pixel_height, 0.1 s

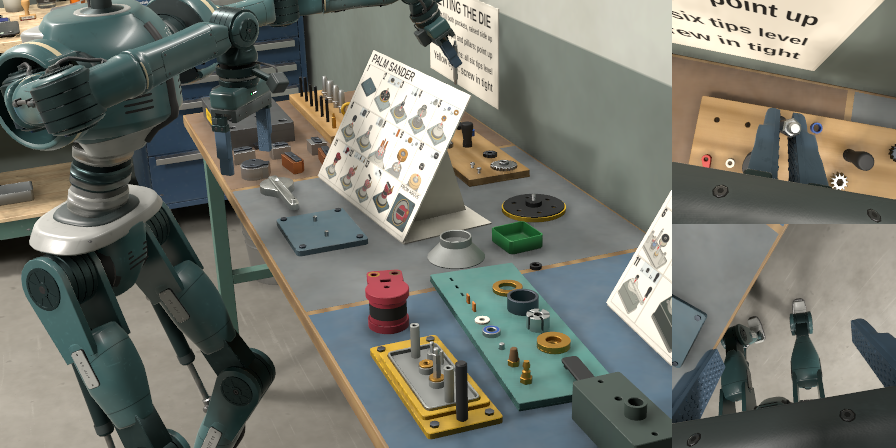R -180 569 1654, 0 100 0, -44 0 -90, 110. L 239 651 2486, 49 86 13, 26 0 -97, 9. Base. Camera 832, -2 39 92, 100 6 0

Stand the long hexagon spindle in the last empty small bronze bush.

R245155263500500500500 L454059182500500500491 B520470487
